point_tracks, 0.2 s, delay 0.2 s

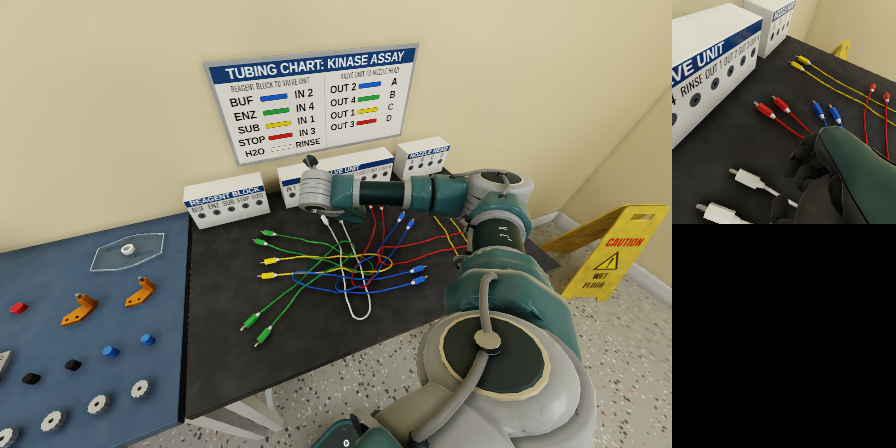R 20 -10 704, -17 46 87, 93 -21 30, 10, tips 17 29 107, 18 64 107, 6 44 74, -10 40 66, -22 39 60. Base. Head -41 46. Camera 538, 0 -69 -72
0: (351.8, 196.0, 0.599)
1: (337.2, 220.6, 0.699)
2: (346.8, 218.4, 0.708)
3: (0.017, 0.029, 0.107)
4: (0.018, 0.064, 0.107)
5: (0.006, 0.044, 0.074)
6: (-0.010, 0.040, 0.066)
7: (-0.022, 0.039, 0.060)
base: (0.000, 0.000, 0.000)
head: (-0.707, 0.804)

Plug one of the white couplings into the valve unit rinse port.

0: (348.2, 198.2, 0.637)
1: (334.9, 221.1, 0.737)
2: (344.1, 219.1, 0.746)
7: (-0.021, 0.039, 0.059)
